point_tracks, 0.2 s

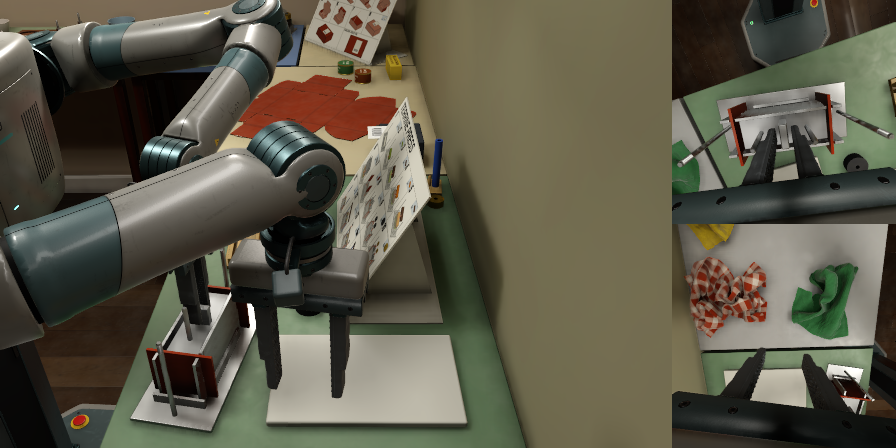R -33 169 681, 1 84 55, -98 -9 17, 60. L -220 136 988, 1 84 55, 19 -54 82, 24. Base. Camera 758, -1 -84 -54
0: (300.2, 292.3, 0.615)
1: (340.9, 382.2, 0.674)
2: (269.9, 372.4, 0.687)
10: (186.4, 246.6, 0.923)
11: (202.0, 299.2, 1.007)
12: (191.6, 317.3, 0.970)
base: (0.000, 0.000, 0.000)

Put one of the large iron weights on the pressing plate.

0: (300.3, 292.0, 0.615)
1: (340.9, 381.9, 0.674)
2: (270.0, 372.2, 0.688)
10: (184.8, 236.8, 0.913)
11: (200.6, 290.8, 0.997)
12: (190.2, 308.8, 0.960)
